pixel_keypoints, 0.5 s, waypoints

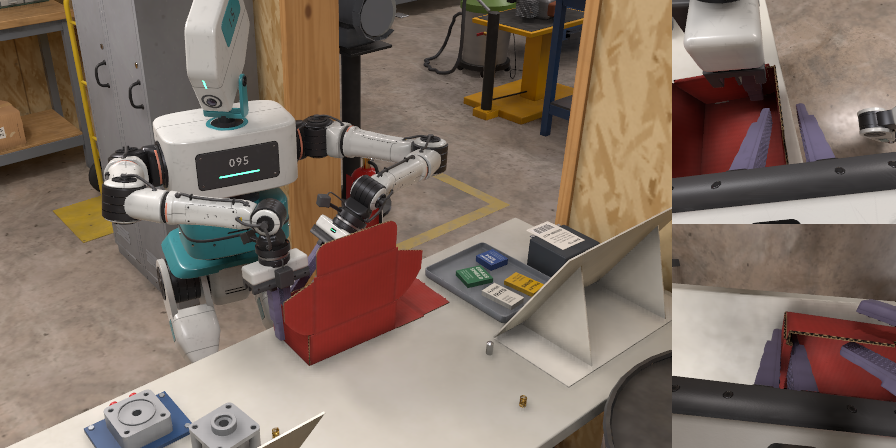R -108 224 1601, 9 92 39, 83 -28 48, 8. L -73 149 1649, -55 83 5, -54 -40 74, 35. Base. Camera 1812, -2 -87 -49

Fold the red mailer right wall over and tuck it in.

R442596505443674508452669505 L500547491463607491476626491 B500500500
